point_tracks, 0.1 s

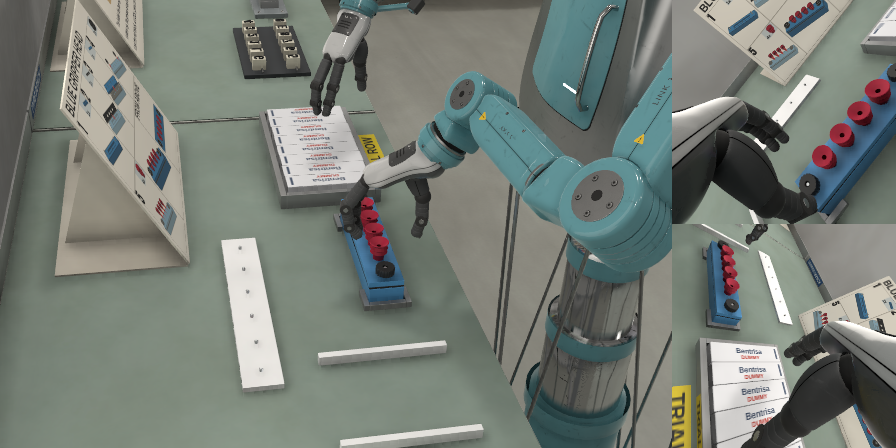R 12 -213 1567, -3 84 54, -55 44 -72, 96, tips 15 -12 123, 21 106 124, 4 106 125. L 71 4 1281, -2 84 54, 100 5 -4, 65, tips 15 -8 124, 21 -88 125, 4 -88 125. Base. Camera 805, 3 -84 -54
0: (344.9, 26.9, 1.502)
1: (360.4, 84.0, 1.608)
2: (322.8, 107.5, 1.525)
3: (0.015, -0.012, 0.123)
4: (0.021, 0.106, 0.124)
5: (0.004, 0.106, 0.125)
10: (391.9, 148.3, 1.216)
11: (418.3, 227.6, 1.279)
12: (355.8, 224.5, 1.282)
13: (0.015, -0.008, 0.124)
14: (0.021, -0.088, 0.125)
15: (0.004, -0.088, 0.125)
base: (0.000, 0.000, 0.000)

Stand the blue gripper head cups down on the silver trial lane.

0: (344.3, 27.7, 1.511)
1: (359.1, 84.3, 1.618)
2: (323.2, 108.1, 1.534)
3: (0.016, -0.012, 0.123)
10: (382.1, 134.3, 1.260)
11: (407.5, 209.4, 1.329)
12: (346.9, 210.7, 1.322)
13: (0.015, -0.007, 0.124)
15: (0.004, -0.087, 0.125)
